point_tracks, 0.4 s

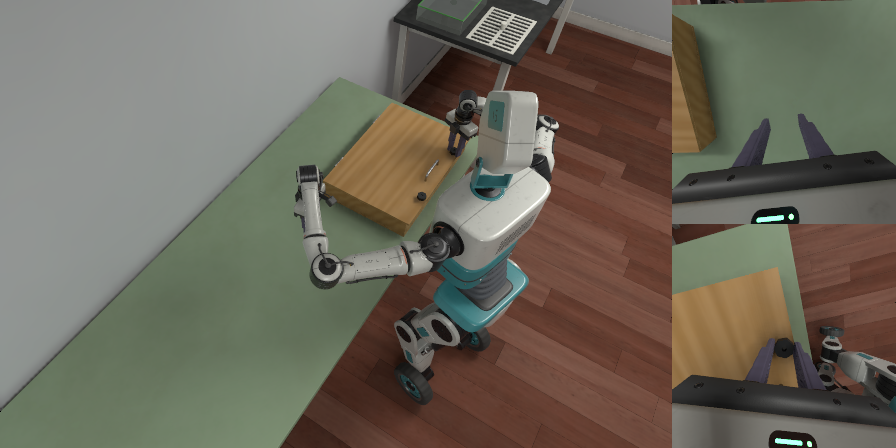R 479 -298 2063, 0 58 81, 57 67 -48, 34. L -82 5 1725, 0 58 82, -44 73 -52, 52. Base. Camera 1621, 0 -58 -81
0: (459.3, 127.6, 1.966)
1: (448.8, 145.4, 2.076)
2: (458.0, 153.4, 2.050)
10: (309.2, 202.9, 1.627)
11: (305.7, 232.4, 1.707)
12: (315.6, 216.7, 1.744)
base: (0.000, 0.000, 0.000)

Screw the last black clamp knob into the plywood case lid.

0: (459.2, 127.6, 1.966)
1: (451.8, 147.7, 2.068)
2: (454.6, 150.9, 2.058)
10: (309.1, 202.9, 1.627)
11: (305.6, 232.4, 1.707)
12: (315.6, 216.7, 1.744)
